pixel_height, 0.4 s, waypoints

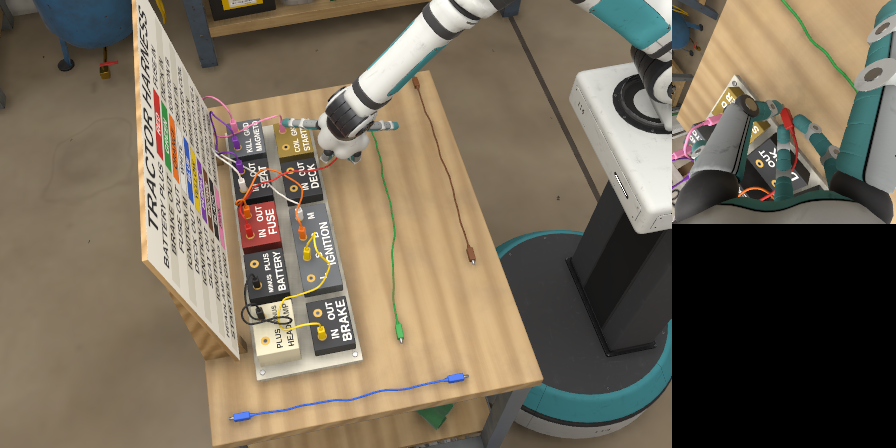R -48 1109 926, -12 88 46, -4 46 -89, 23, tips 0 -18 147, 112 -37 130, 12 15 147, -13 16 148, -109 -35 133. Base. Camera 1171, -4 84 55, 100 5 0

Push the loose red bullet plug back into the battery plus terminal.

R338140069500500500486t500500500i501500500m495501499r505499499l497499497
